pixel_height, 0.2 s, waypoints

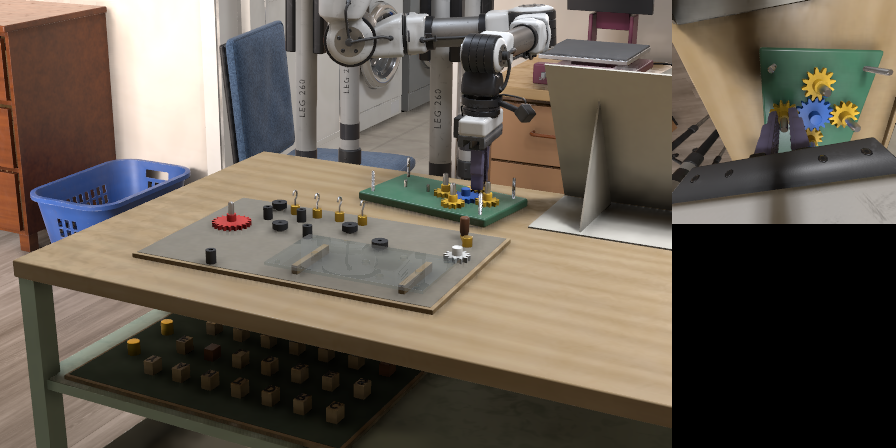R 246 563 1872, 0 100 0, -40 0 -92, 15. Base. Camera 604, 0 32 95, 100 1 0

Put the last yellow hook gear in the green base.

R478181039500500500514 B500501500
